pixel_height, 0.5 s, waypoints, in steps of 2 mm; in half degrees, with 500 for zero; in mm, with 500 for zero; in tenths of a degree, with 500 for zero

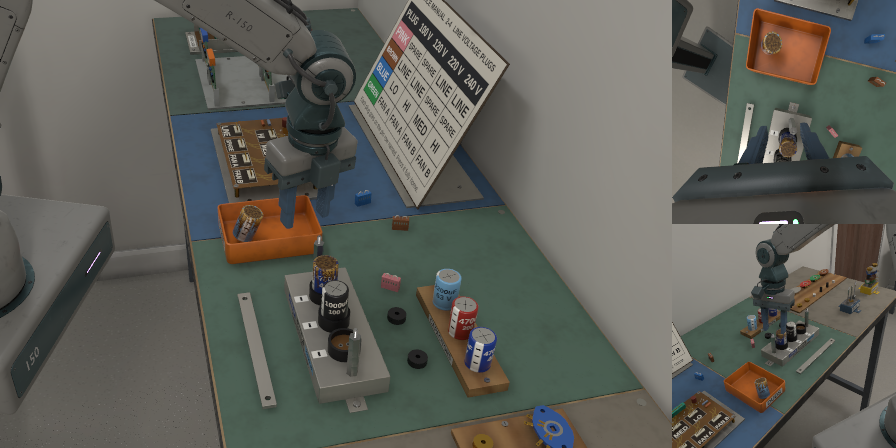R -16 600 847, -7 99 9, 84 1 54, 46. Base. Camera 1592, 3 59 81, 100 -4 0

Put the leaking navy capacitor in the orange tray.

R325261471489536494500 B500500500
